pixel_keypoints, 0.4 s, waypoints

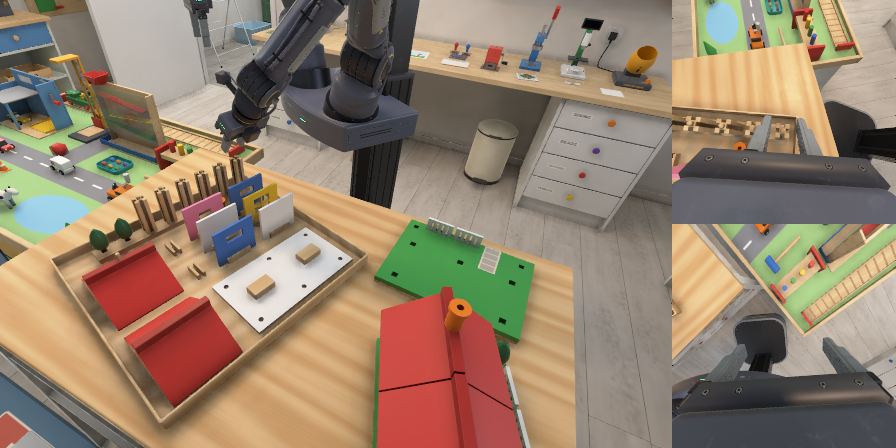R -412 -573 1105, -4 76 65, -49 -58 65, 110. L -256 -199 896, -47 35 81, 67 -46 58, 35. Base. Camera 1345, 4 -76 -65

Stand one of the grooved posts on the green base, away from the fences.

R357153500371229500361213500 L413370540409402535391413537 B500500500
